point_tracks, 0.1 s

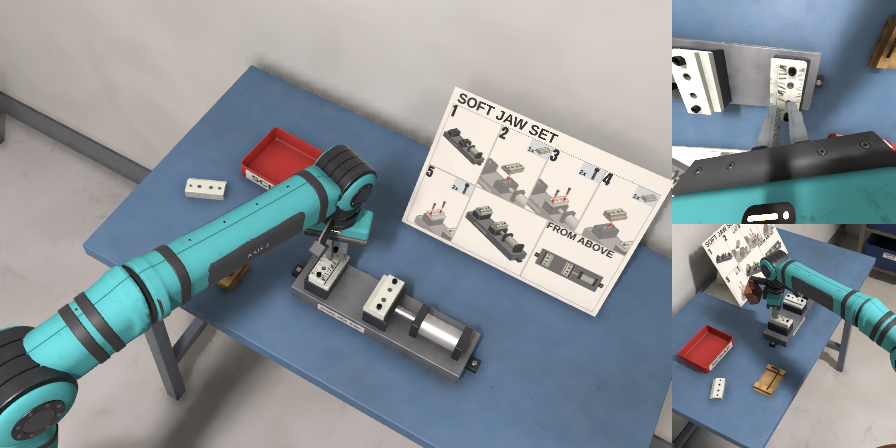R -1 52 1336, -5 56 83, -98 -20 7, 13. Camera 1240, 5 -56 -83
0: (338.6, 214.2, 1.236)
1: (343.5, 253.1, 1.334)
2: (326.0, 249.5, 1.337)

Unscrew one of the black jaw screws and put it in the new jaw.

0: (334.7, 209.1, 1.242)
1: (340.0, 248.2, 1.340)
2: (322.7, 244.6, 1.342)
